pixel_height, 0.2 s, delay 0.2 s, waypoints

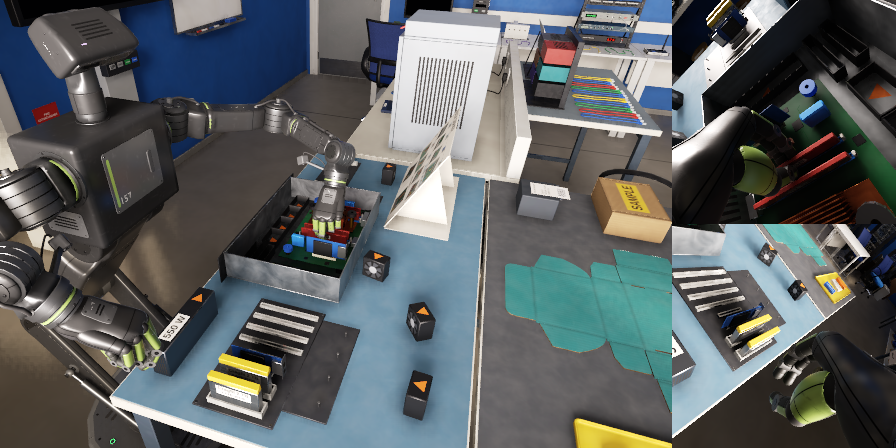R -300 563 450, 1 100 0, 99 -1 12, 14, tips 15 33 123, 23 62 125, 6 63 124, -10 40 65, -21 39 59. L -13 697 998, 4 99 13, 30 -13 94, 4, tips 15 -36 125, 24 -55 125, 6 -55 125, -11 -43 56, -22 -42 51. Base. Camera 745, 2 56 83, 100 -3 0

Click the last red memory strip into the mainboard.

R188349148500446499502t499497501i500501501m500501501r500500501l500500500 L322225069500500500510t500504499i500494500m500494500r500502506l501502506 B500499500
